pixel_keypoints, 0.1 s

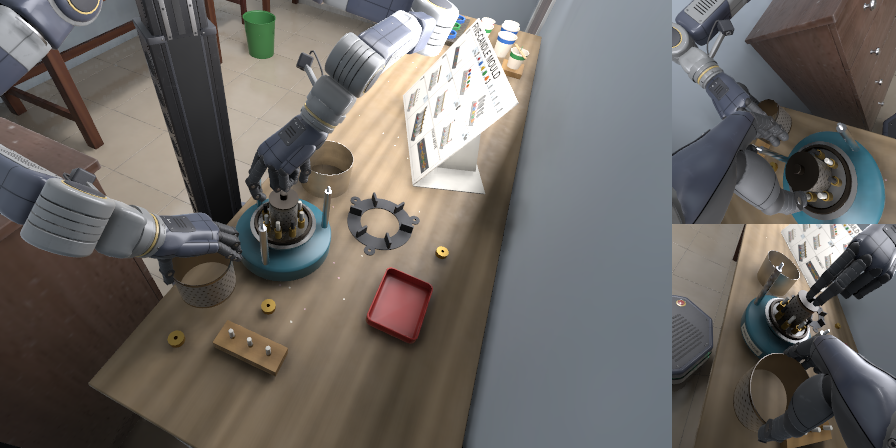R -229 61 610, -10 63 77, 75 -46 47, 93, tips 14 -5 124, 22 104 125, 4 102 126, -12 98 122, -28 97 106. L -97 -71 655, -10 63 77, 85 -35 39, 69, tips 15 -4 124, 23 -89 126, 6 -89 125, -10 -40 66, -21 -39 60. Base. Camera 649, 10 -63 -77

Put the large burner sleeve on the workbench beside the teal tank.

R351502543337588546392548527t500534501i499482503m501486500r500497501l500502499 L444357501469427502421451499t500500500i500500500m500500500l500500500 B500500500
